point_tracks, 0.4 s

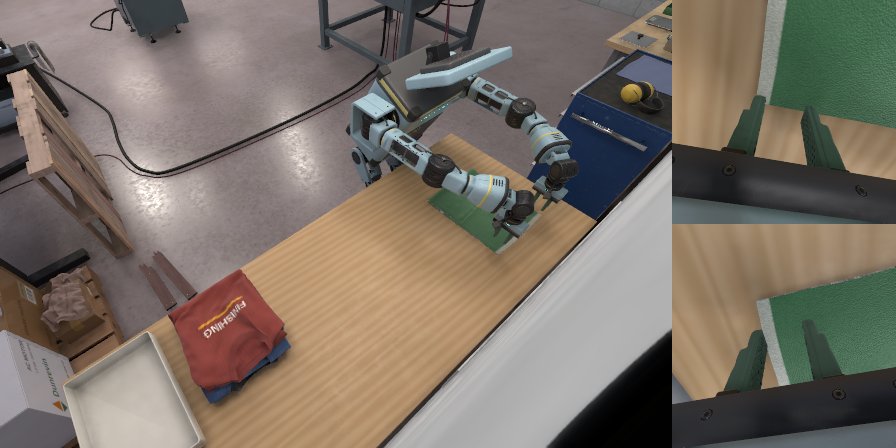R 655 53 1353, 2 60 80, -63 -61 48, 36. L 864 -82 1454, 2 59 80, -63 -61 47, 36. Base. Camera 1207, -3 -60 -80
0: (512.1, 217.8, 1.257)
1: (506.4, 240.9, 1.340)
2: (494.2, 232.0, 1.366)
10: (551.6, 184.4, 1.358)
11: (531.8, 199.9, 1.468)
12: (543.9, 207.7, 1.441)
base: (0.000, 0.000, 0.000)

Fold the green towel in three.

0: (511.4, 218.9, 1.261)
1: (505.9, 241.8, 1.344)
2: (493.7, 232.9, 1.371)
10: (550.7, 185.3, 1.362)
11: (531.3, 200.7, 1.471)
12: (543.3, 208.4, 1.444)
